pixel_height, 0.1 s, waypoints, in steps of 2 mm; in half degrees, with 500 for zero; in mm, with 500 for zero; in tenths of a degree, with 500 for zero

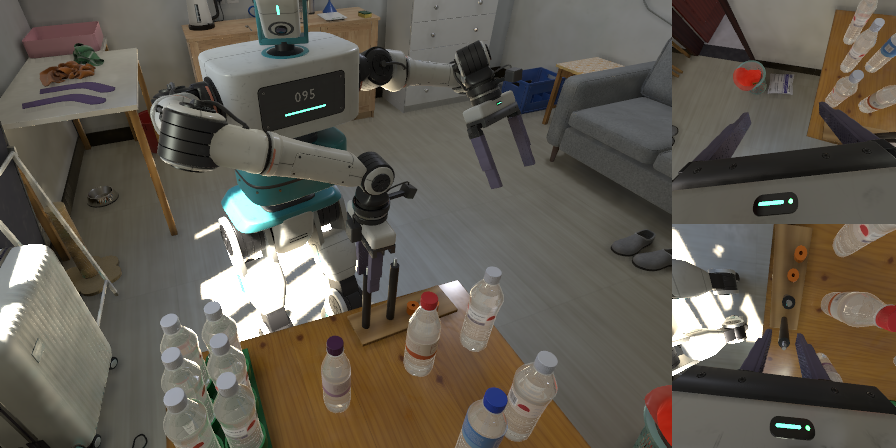R 55 636 619, 0 100 0, 34 0 -94, 45. L 384 486 795, 38 82 -43, -75 0 -66, 128. Base. Camera 1496, -1 62 78, 100 2 0

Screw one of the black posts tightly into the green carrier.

R367277429500500500460 L511170505 B500500500
